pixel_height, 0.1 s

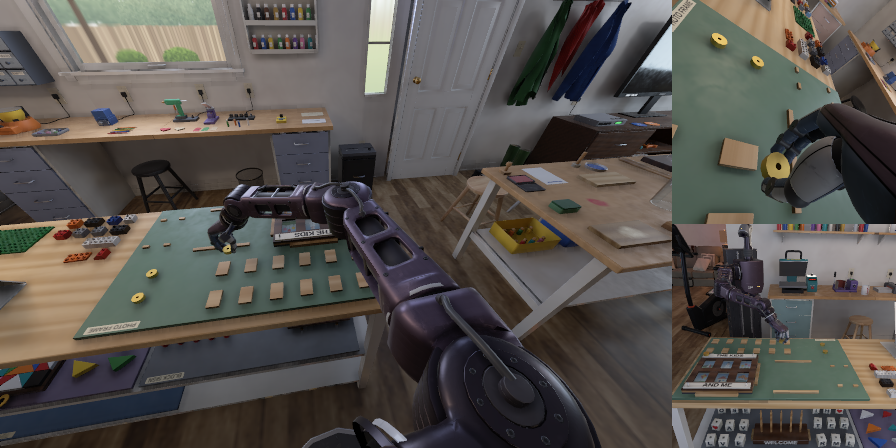R -312 476 442, 0 100 0, -95 0 30, 20, tips 13 21 104, 20 54 105, 6 54 105, -8 35 48, -18 35 43. Base. Camera 563, 0 65 76, 100 0 0

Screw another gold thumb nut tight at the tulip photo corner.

R246239087500497500485t501512497i499493498m500494498r500501499l500500500 B500500500
